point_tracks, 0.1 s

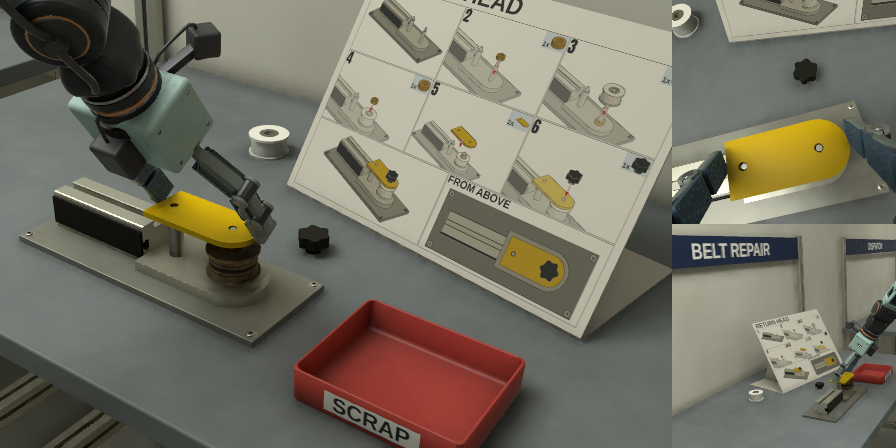R -124 -15 865, 26 51 82, 84 30 -45, 118. Camera 504, 5 -87 -49
0: (157.1, 135.2, 0.766)
1: (156.8, 187.6, 0.896)
2: (265.6, 228.7, 0.833)

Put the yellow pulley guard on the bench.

0: (159.3, 110.0, 0.763)
1: (163.6, 168.0, 0.889)
2: (262.5, 204.0, 0.833)
